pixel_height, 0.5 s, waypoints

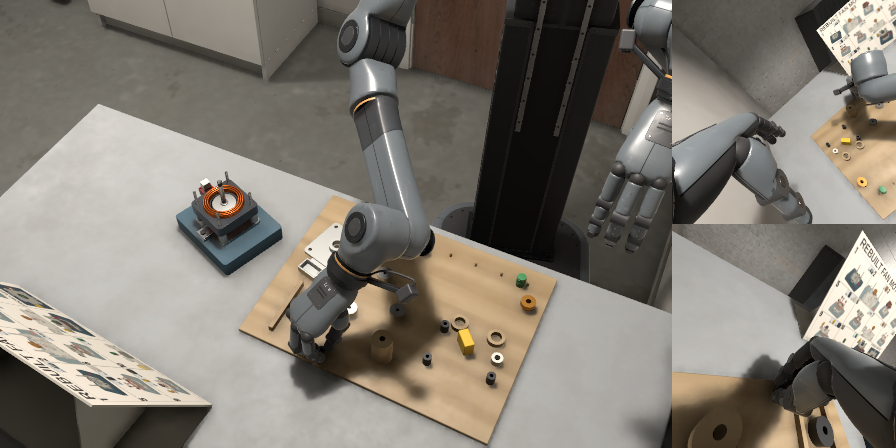R -54 1006 590, 0 100 0, -85 0 -53, 4, tips 17 36 123, 24 57 125, 6 57 124, -13 41 58. L 333 721 625, 0 100 0, 56 0 83, 96, tips 17 13 122, 29 -106 123, 6 -107 125, -18 -107 121. Base. Camera 1038, -3 77 64, 100 3 0

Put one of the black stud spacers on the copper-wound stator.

R304314077500505500496t500507498i500496499m500497498r500500500 L621200316500500500500 B500500500
